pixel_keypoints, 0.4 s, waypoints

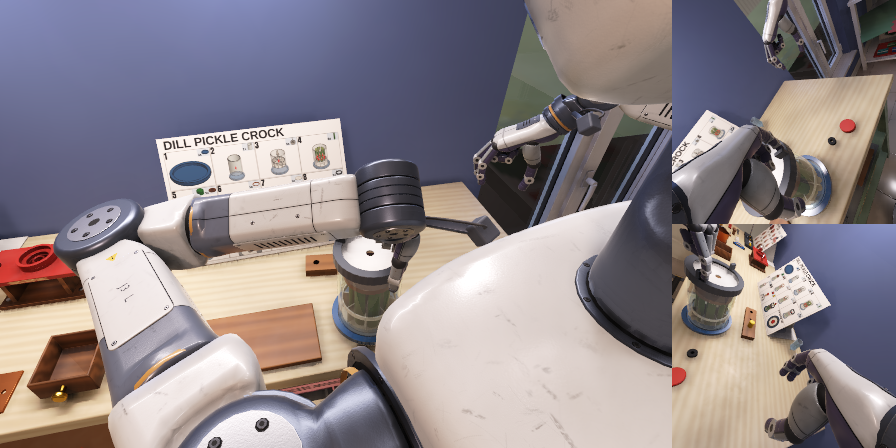R 337 -88 738, 2 78 63, -91 -24 33, 62, tips 14 8 124, 23 85 126, 6 85 125, -10 40 66, -22 39 60. L 102 64 581, -2 76 65, -34 61 -72, 48, tips 15 -4 124, 15 -90 125, 7 -43 74, -10 -40 66, -22 -39 59. Base. Camera 621, -2 -78 -63

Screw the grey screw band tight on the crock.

R681351498684439500644428497t500500500i500500500m500500500r500500500l500500500 L558488456546603459556560457t500501500i500502500m500499499r500500500l500500500 B500500500
